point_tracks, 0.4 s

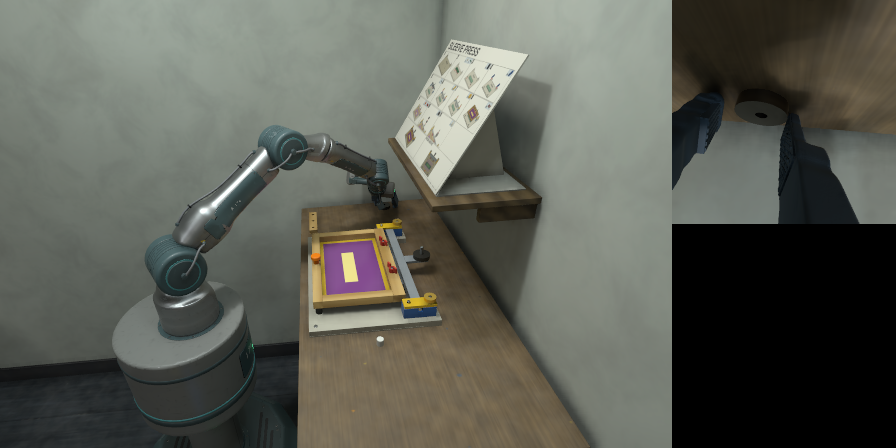R 164 -87 1544, 11 32 94, -98 -12 16, 57. Base. Camera 1491, -6 -88 -48
0: (376.7, 188.1, 1.432)
1: (387.1, 201.7, 1.538)
2: (367.3, 199.5, 1.551)
base: (0.000, 0.000, 0.000)

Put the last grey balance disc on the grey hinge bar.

0: (376.9, 188.0, 1.432)
1: (385.2, 201.4, 1.539)
2: (369.5, 199.6, 1.549)
